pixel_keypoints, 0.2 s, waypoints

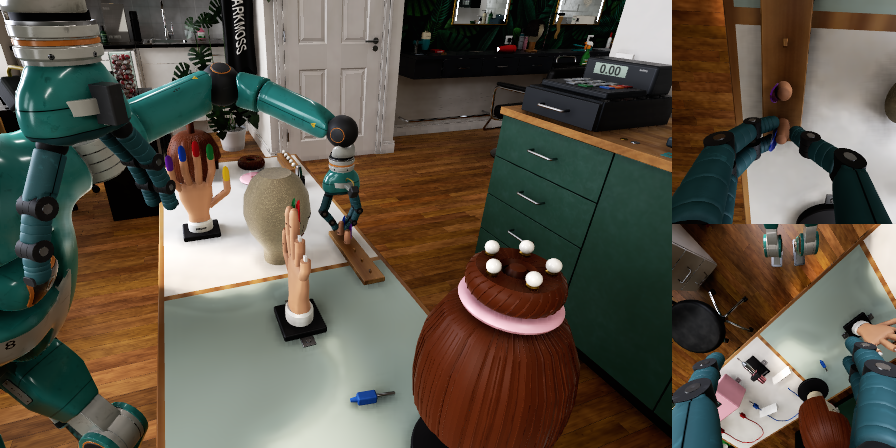R -217 1 397, -2 88 47, 32 -44 84, 126, tips 0 -75 146, 12 74 147, -12 74 147. L 11 0 1042, -1 88 47, -94 14 -30, 10, tips 0 13 145, 12 -13 146, -12 -14 146. Camera 533, 2 -88 -47

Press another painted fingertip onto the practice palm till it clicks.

R238308499 L504431499500499501507496497t500481491i500515494m500515494
